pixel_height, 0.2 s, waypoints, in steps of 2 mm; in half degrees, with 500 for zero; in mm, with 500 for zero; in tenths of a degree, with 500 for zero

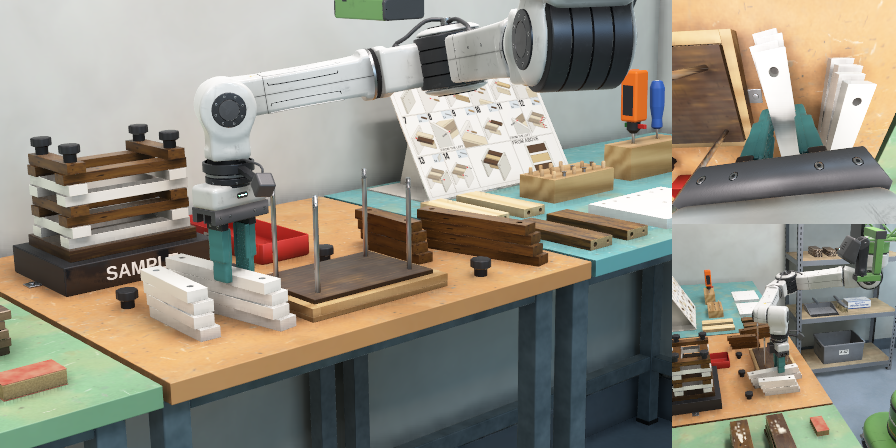R -151 414 1473, 0 100 0, -69 0 -73, 30. Base. Camera 1280, -1 23 97, 100 3 0

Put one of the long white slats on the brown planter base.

R233268433500500500470 B500500500
